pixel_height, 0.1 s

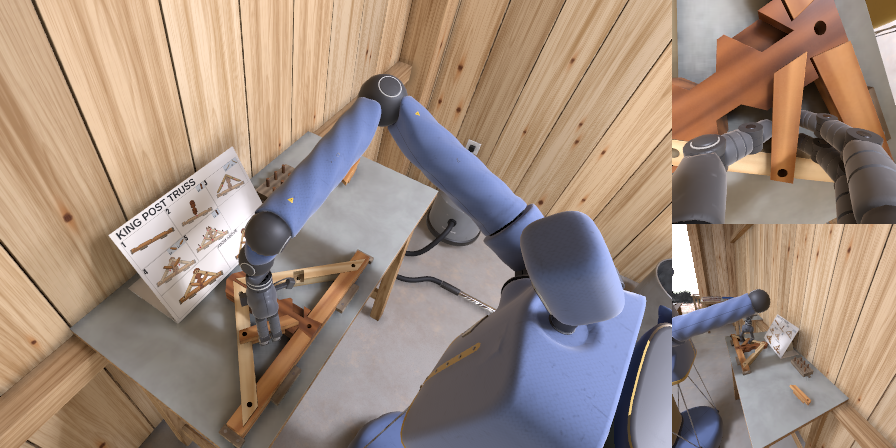R -88 977 497, 5 99 -11, 39 -12 -91, 23, tips 0 -22 176, 15 23 178, -15 23 178. Base. Camera 1024, 7 74 66, 100 -10 0

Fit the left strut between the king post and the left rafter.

R264328042507500503485t500529487i500475490m500475490 B500500500
